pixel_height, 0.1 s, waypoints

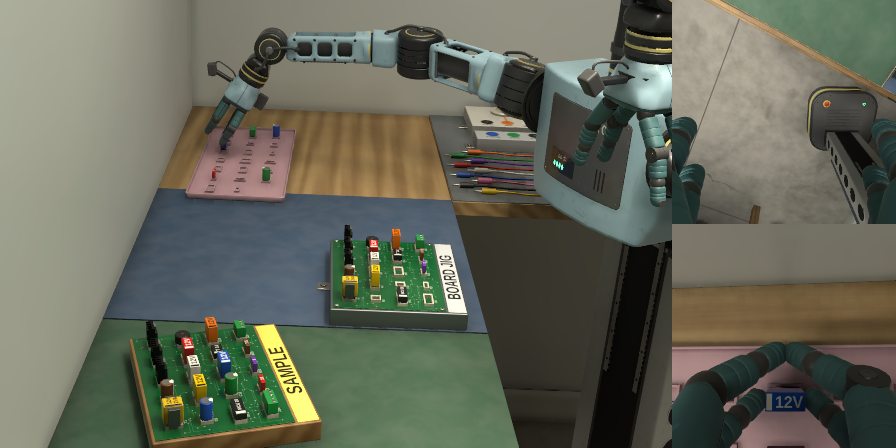R -220 708 2059, -50 86 0, 2 1 100, 0, tips 19 -5 131, 19 8 131, -19 21 131, -19 -20 131. L 354 400 1085, 0 100 0, -44 0 90, 112, tips 19 66 131, 19 -66 131, -19 -66 131, -19 66 131. Base. Camera 755, 2 40 91, 100 -5 0

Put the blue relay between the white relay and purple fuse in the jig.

R228111108500499500501t500504499i500494498m500496499r500504500 L629171355500500500500 B500500501
